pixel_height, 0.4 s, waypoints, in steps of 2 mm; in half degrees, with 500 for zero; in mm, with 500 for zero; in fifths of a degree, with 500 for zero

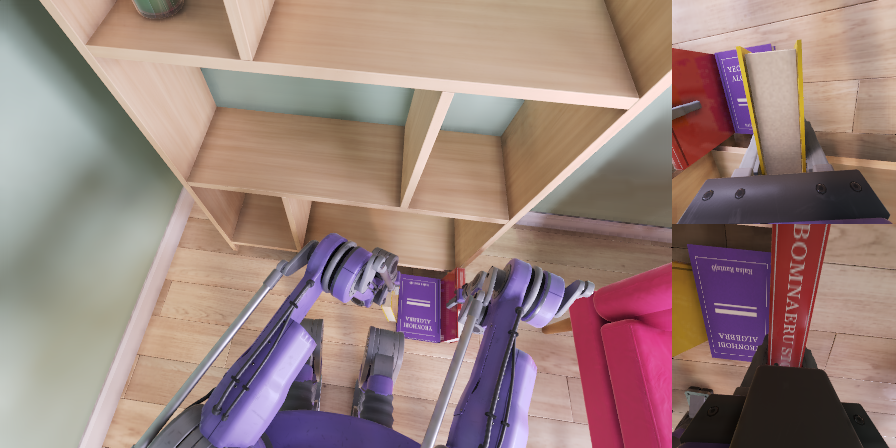R 414 1148 239, -6 100 -3, 99 5 -14, 32. L 185 1107 282, 22 97 -10, -96 24 13, 32. Head 8 64. Camera 1269, 0 90 44, 100 0 0

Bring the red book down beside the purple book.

R451304062500500502468 L392290083500500499468
